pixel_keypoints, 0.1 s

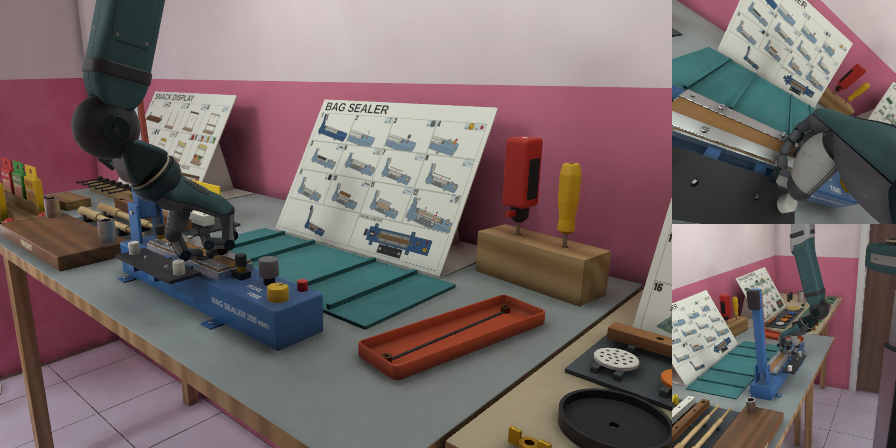R -185 53 832, -3 93 38, 88 -16 45, 0, tips 18 36 106, 19 55 108, 6 43 70. Base. Camera 1138, -1 -96 -26

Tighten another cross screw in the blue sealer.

R366436500362557499378553501t502497499i499505500m500500499 B500500500
